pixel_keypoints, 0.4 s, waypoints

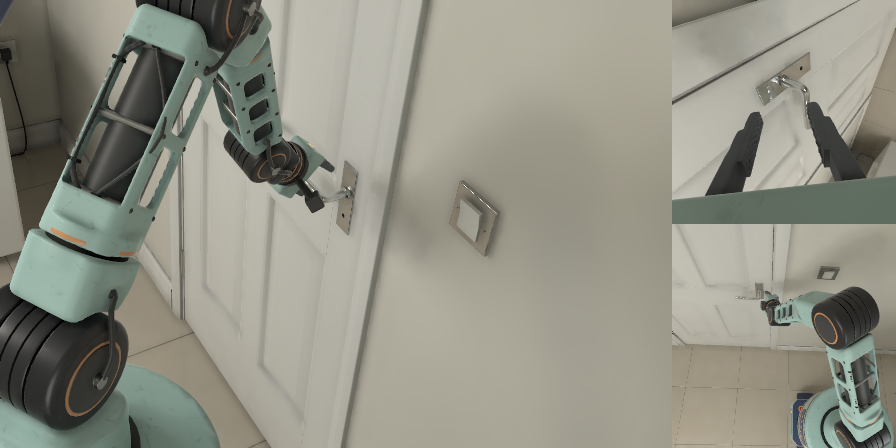R -28 -74 1442, 37 15 91, -65 75 14, 46. Camera 1970, 11 -76 -64

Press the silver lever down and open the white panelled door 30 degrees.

R402428570458407547443452558
